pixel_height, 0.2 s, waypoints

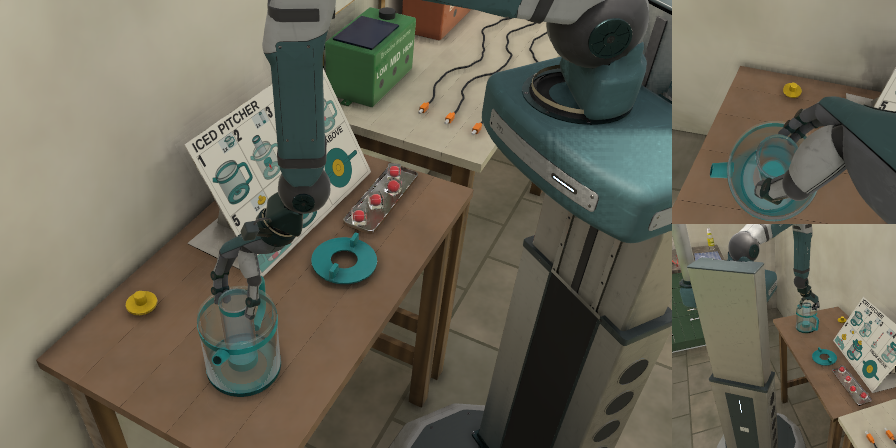R -160 815 751, -13 85 -51, -68 30 67, 62, tips 15 8 125, 21 85 126, 4 86 125. Base. Camera 974, 0 65 76, 100 0 0

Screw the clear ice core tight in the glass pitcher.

R234302160523453484503t500498500i500503500m500501501 B500500500
